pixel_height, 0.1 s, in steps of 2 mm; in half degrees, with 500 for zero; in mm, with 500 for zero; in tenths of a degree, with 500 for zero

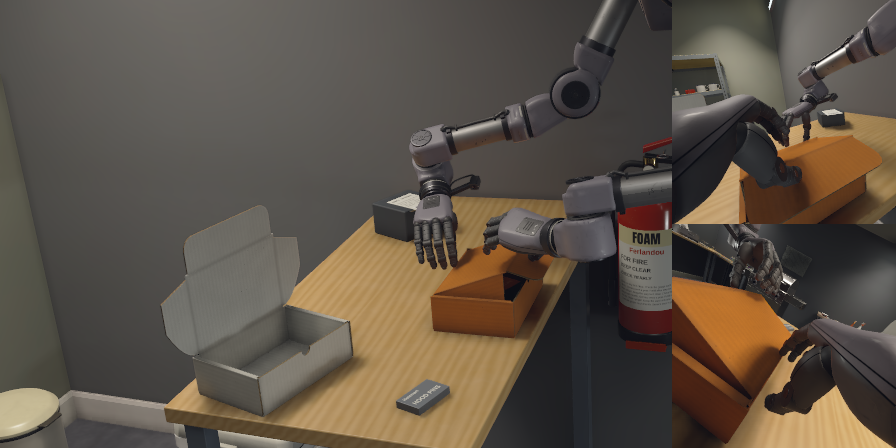R 147 743 1795, 8 92 -39, -21 -37 -91, 61, tips 15 9 125, 24 85 125, 5 85 125, -14 85 122, -36 85 109. L 256 668 1657, -10 71 70, 73 53 -43, 50, tips 15 -14 124, 23 -79 126, 5 -79 125, -14 -79 122, -35 -80 109. Base. Camera 1665, -4 34 94, 99 11 0

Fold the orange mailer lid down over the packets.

R449260459500509500499t500500500i500500501m500500500r500500500l500500500 L518238503500501500499t499499500i500500500m500500500r500500500l500500500
